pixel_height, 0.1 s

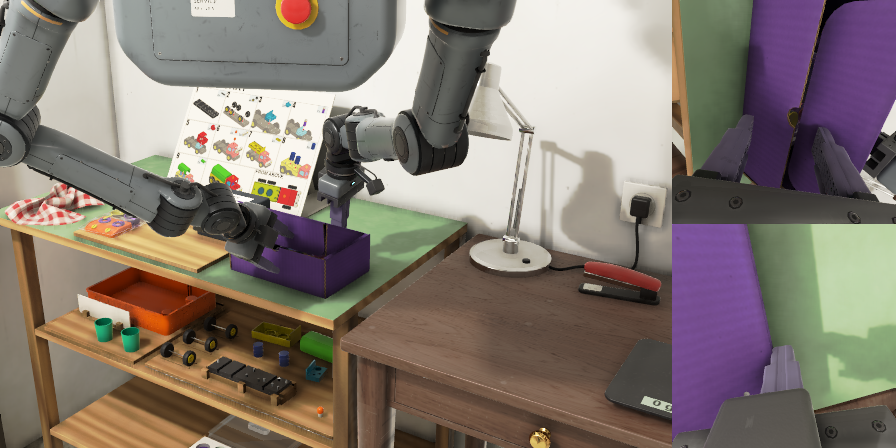R 3 638 1598, -6 97 22, 56 -16 81, 0. L -111 637 1467, 44 64 63, 36 -77 52, 60. Base. Camera 718, 0 37 93, 100 0 0

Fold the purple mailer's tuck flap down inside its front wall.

R338224080500500500500 L278254071500499500501 B500500500
